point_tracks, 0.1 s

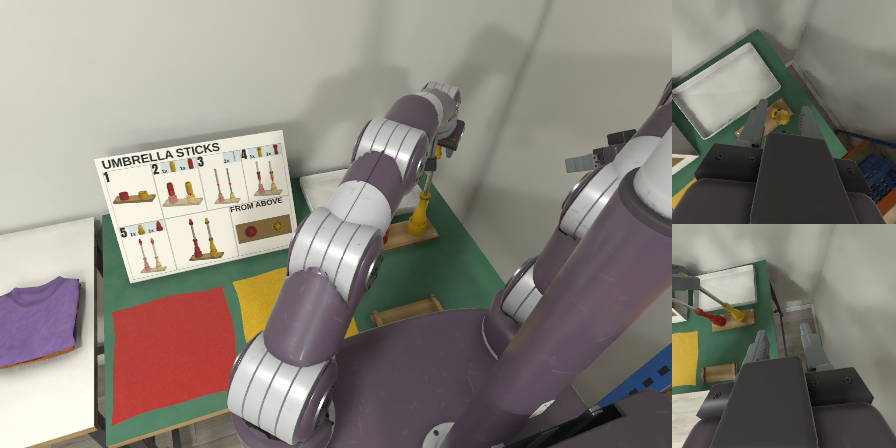R 503 -125 922, -27 -1 96, 94 -21 26, 46. L 233 -176 1028, 21 19 96, 89 36 -27, 46. Base. Camera 1680, 5 -68 -74
0: (636.0, 153.7, 0.806)
1: (569.1, 164.5, 0.913)
2: (595.1, 158.9, 0.930)
10: (437.7, 124.3, 0.913)
11: (451.5, 150.1, 1.019)
12: (423.7, 141.1, 1.037)
base: (0.000, 0.000, 0.000)

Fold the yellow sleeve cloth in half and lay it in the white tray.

0: (629.8, 154.2, 0.803)
1: (564.1, 167.3, 0.911)
2: (590.4, 160.7, 0.928)
10: (438.8, 120.2, 0.899)
11: (452.5, 146.5, 1.006)
12: (424.3, 137.3, 1.023)
